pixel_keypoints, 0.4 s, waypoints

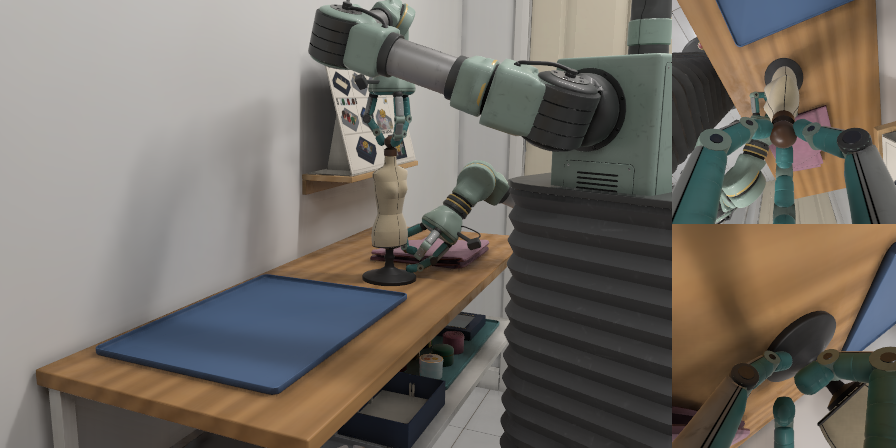R 163 92 1453, -61 79 -5, -73 -59 -36, 10, tips 0 1 146, 16 10 108, -17 10 108. L 114 -176 1387, 1 98 19, -96 -5 28, 20, tips 0 19 147, 17 -11 146, -14 -7 146. Base. Camera 1228, -1 -98 -19

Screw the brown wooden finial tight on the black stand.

R607499500579572501568557500t500490504i499499500m500500500 L555283499552372503555373494t500486494i485511492m517507491 B500500500
